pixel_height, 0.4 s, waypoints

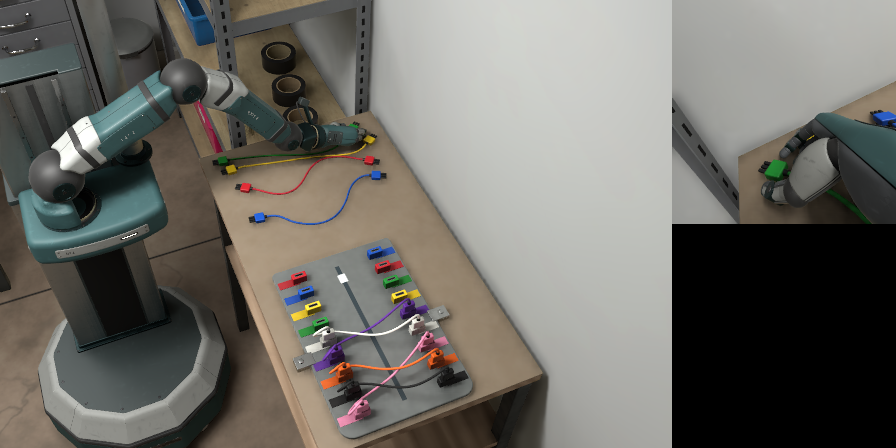R 40 1422 1548, 27 54 80, 95 0 -33, 24, tips 16 20 124, 15 74 125, 7 44 74. Base. Camera 1434, 0 76 65, 100 0 0

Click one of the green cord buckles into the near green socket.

R351128011500500500489t499508500i500492500m499500500 B500500500
